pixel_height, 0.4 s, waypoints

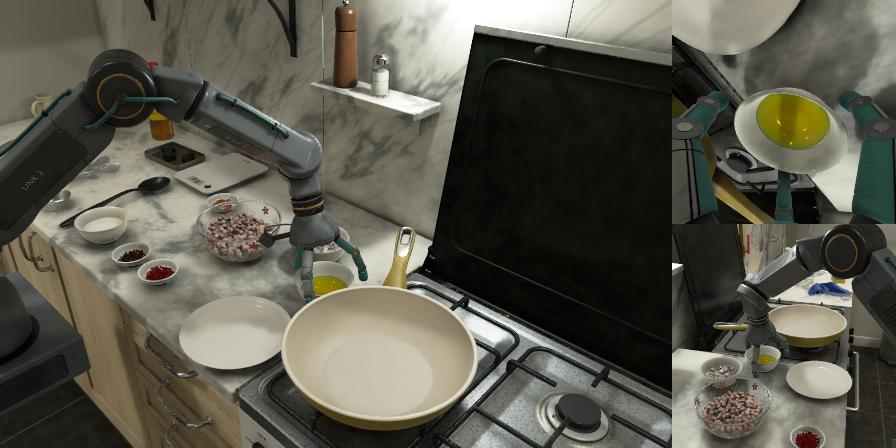R -19 658 908, 19 96 -21, 31 14 94, 134, tips 0 -75 146, 65 38 146, -65 38 146. Camera 702, 0 50 87, 100 0 0

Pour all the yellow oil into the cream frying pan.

R324283044500500500486t500506500i492496500m508496500
